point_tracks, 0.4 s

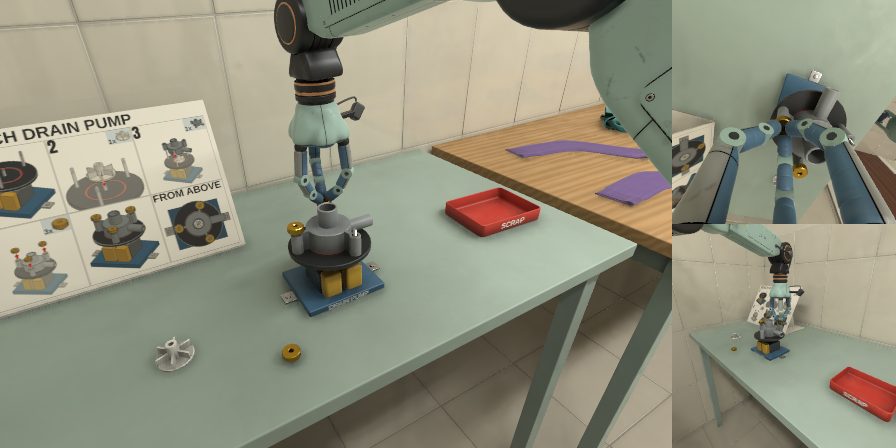R -21 -53 629, 5 86 50, 28 47 -84, 8, tips 0 -12 147, 10 5 146, -10 7 147. Camera 422, -5 -86 -51
0: (316.5, 119.4, 0.569)
1: (320.1, 188.1, 0.641)
2: (324.2, 194.8, 0.618)
3: (0.000, -0.012, 0.147)
4: (0.010, 0.005, 0.146)
5: (-0.010, 0.007, 0.147)

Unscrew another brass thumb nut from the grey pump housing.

0: (316.4, 116.1, 0.567)
1: (322.5, 185.0, 0.640)
2: (321.3, 192.5, 0.615)
3: (0.000, -0.012, 0.146)
4: (0.013, 0.006, 0.148)
5: (-0.009, 0.005, 0.146)
